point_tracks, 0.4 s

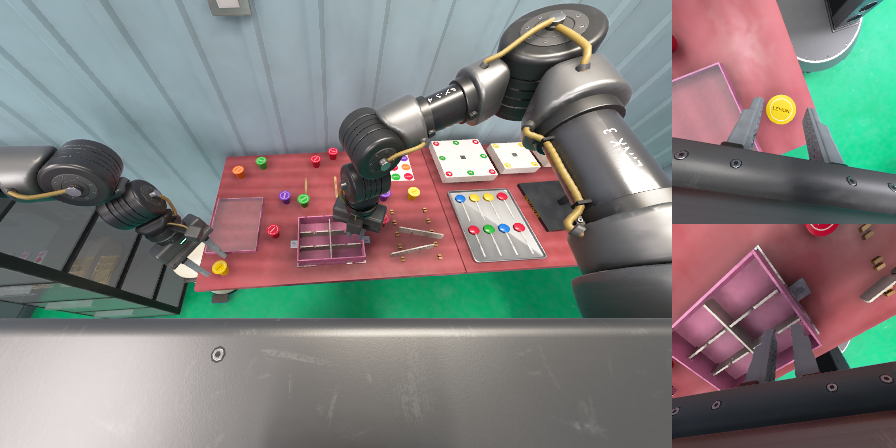R 52 24 591, 0 50 87, 94 29 -16, 18. L -305 95 561, 29 62 72, -51 74 -44, 45. Base. Head 0 60. Camera 598, 0 -51 -86
0: (359.2, 206.0, 0.487)
1: (347.8, 229.9, 0.594)
2: (361.7, 234.2, 0.588)
10: (172.4, 232.8, 0.474)
11: (201.8, 272.5, 0.547)
12: (221.3, 251.1, 0.575)
base: (0.000, 0.000, 0.000)
head: (-0.001, 1.041)

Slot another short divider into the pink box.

0: (412.4, 212.3, 0.482)
1: (394.1, 232.1, 0.594)
2: (403.4, 243.3, 0.578)
10: (172.6, 232.8, 0.474)
11: (202.0, 272.5, 0.547)
12: (221.5, 251.1, 0.575)
